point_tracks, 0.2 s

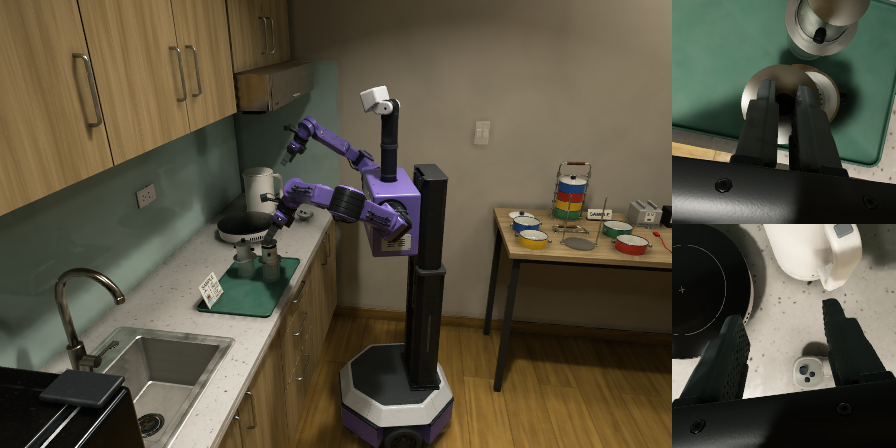R -236 -303 2172, -52 69 50, 33 -38 86, 55. L -245 46 1654, -51 76 40, 12 -39 91, 15. Base. Camera 1705, -2 -92 -39
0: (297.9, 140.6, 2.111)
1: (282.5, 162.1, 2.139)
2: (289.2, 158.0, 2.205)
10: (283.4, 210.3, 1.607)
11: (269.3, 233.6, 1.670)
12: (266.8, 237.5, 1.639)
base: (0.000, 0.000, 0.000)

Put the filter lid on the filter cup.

0: (297.9, 140.6, 2.112)
1: (282.4, 162.1, 2.140)
2: (289.1, 158.0, 2.205)
10: (288.9, 210.3, 1.631)
11: (274.8, 233.3, 1.694)
12: (272.5, 236.6, 1.667)
